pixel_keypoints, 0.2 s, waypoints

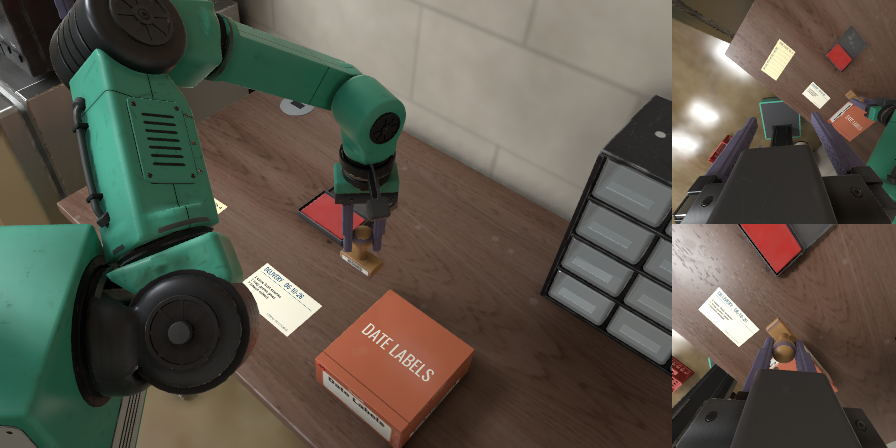R 38 26 860, 0 67 74, 100 -2 3, 30. L -252 -218 692, 0 68 73, 100 -2 3, 80. Camera 1505, 0 -68 -73

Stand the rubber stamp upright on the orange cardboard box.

R543471450529562455545562454 L252100499326217500239219500
